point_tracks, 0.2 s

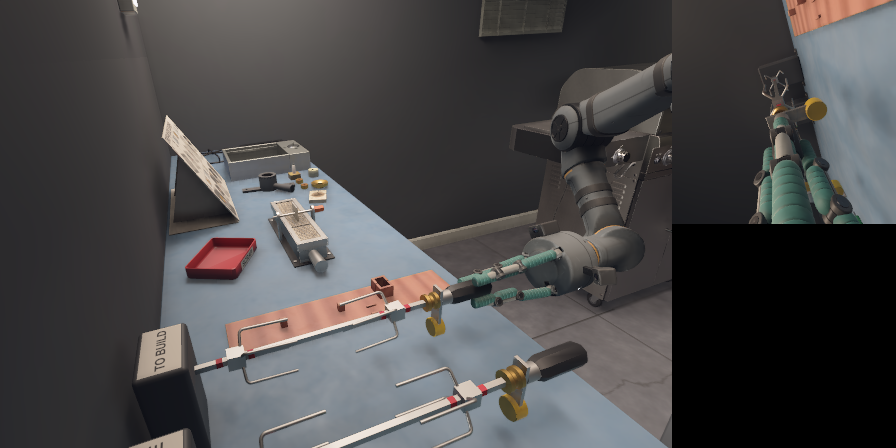R 217 99 594, -93 20 -31, -11 65 75, 28. Base. Camera 448, -5 -91 -42
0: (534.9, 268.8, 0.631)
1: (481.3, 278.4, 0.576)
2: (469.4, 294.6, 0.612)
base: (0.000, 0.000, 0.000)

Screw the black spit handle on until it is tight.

0: (535.6, 268.8, 0.630)
1: (478.0, 282.8, 0.586)
2: (473.7, 290.9, 0.600)
